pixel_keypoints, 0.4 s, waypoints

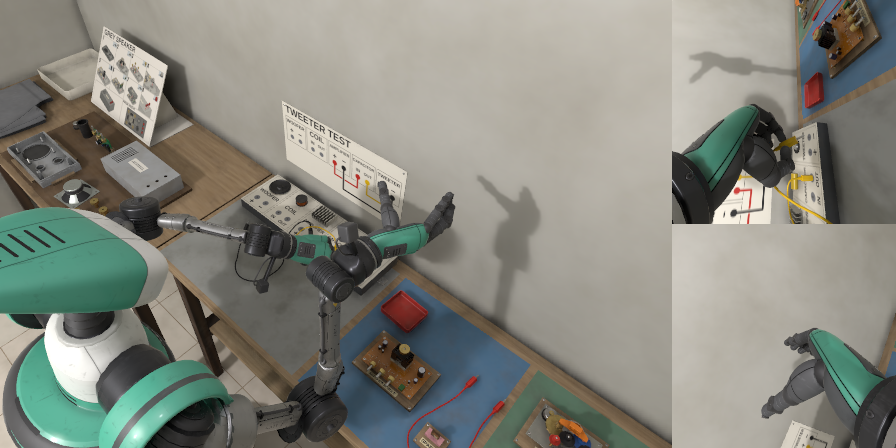R 139 -53 877, 24 -79 57, 97 21 -12, 96, tips 15 -12 123, 21 106 124, 4 106 125, -13 107 122, -28 104 102. L -21 97 1273, 31 18 93, -94 -10 33, 2, tips 18 -34 106, 19 -56 108, 7 -45 63, -10 -43 56, -22 -41 52. Base. Camera 1940, 1 -68 -73

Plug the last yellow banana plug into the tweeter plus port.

R567536500 L490545539508535532513538533t500494496i501507496m500500500r500501501l500500500 B500500500
